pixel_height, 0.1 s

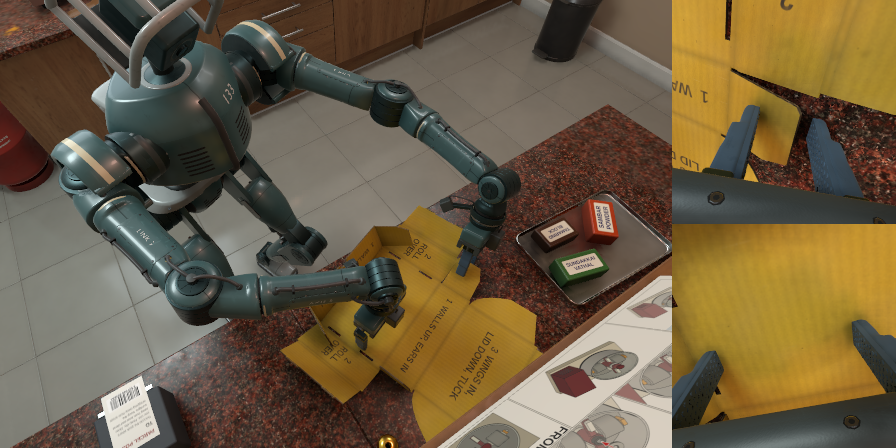R 51 834 294, 0 100 0, 62 0 78, 105. L 254 825 422, -15 93 -33, 61 35 71, 40. Base. Camera 849, -4 84 55, 100 5 0

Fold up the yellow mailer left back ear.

R377325000501500500501 L464267030501500501499 B500500500
